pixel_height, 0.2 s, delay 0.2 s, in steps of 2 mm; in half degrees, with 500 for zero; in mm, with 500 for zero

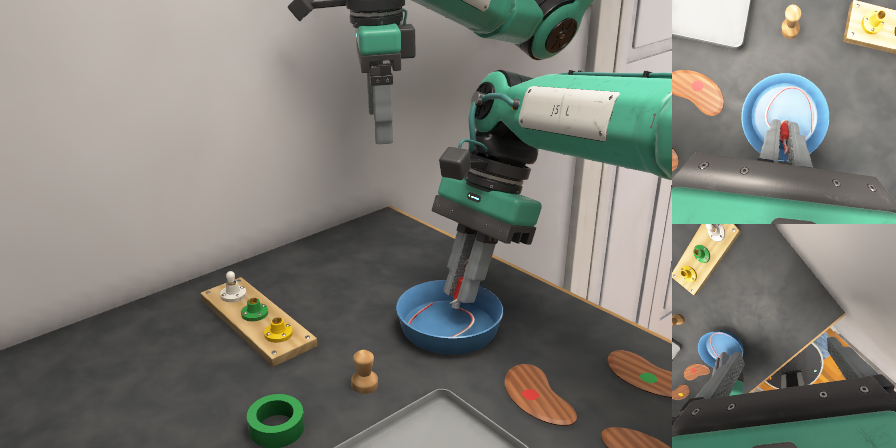R 40 268 846, 0 100 0, -2 0 100, 110. L 118 418 670, -30 93 -22, -59 0 80, 11. Camera 1307, -3 44 90, 100 6 0

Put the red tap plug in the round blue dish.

R379117520500500500500 L449303437487500519497
